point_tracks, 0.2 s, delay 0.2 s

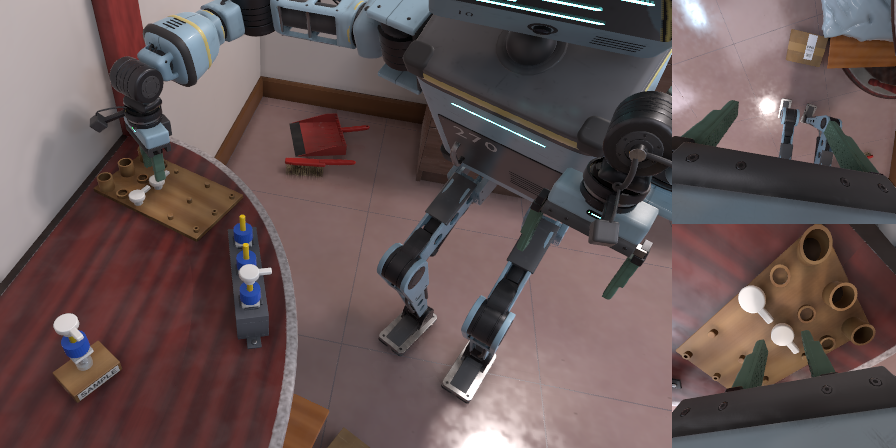R -384 -118 1130, -9 70 71, -61 -60 52, 44. L 305 52 707, -9 71 70, -77 -49 40, 110. Base. Camera 805, 9 -71 -70
0: (143.9, 119.5, 1.045)
1: (159.9, 175.5, 1.114)
2: (146.8, 159.0, 1.147)
10: (605.8, 195.2, 0.623)
11: (521.0, 237.9, 0.733)
12: (614.1, 289.4, 0.681)
base: (0.000, 0.000, 0.000)

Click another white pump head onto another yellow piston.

0: (146.6, 129.3, 1.061)
1: (162.2, 183.9, 1.129)
2: (149.2, 167.4, 1.162)
10: (605.8, 195.3, 0.623)
11: (521.0, 238.0, 0.733)
12: (614.1, 289.5, 0.681)
